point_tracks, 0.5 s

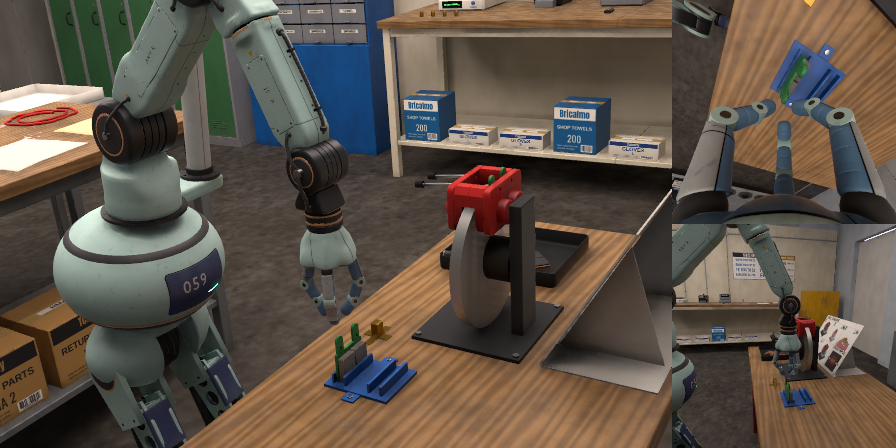R -2 143 1339, 10 93 36, 82 13 -56, 22, tips 0 -19 146, 16 10 146, -17 10 147. Base. Camera 749, -10 -93 -36
0: (325.9, 242.7, 1.296)
1: (323.4, 306.9, 1.351)
2: (344.4, 311.6, 1.328)
3: (0.000, -0.019, 0.146)
4: (0.016, 0.010, 0.146)
5: (-0.017, 0.010, 0.147)
base: (0.000, 0.000, 0.000)

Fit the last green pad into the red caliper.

0: (329.9, 260.1, 1.302)
1: (326.6, 323.2, 1.358)
2: (347.7, 328.3, 1.335)
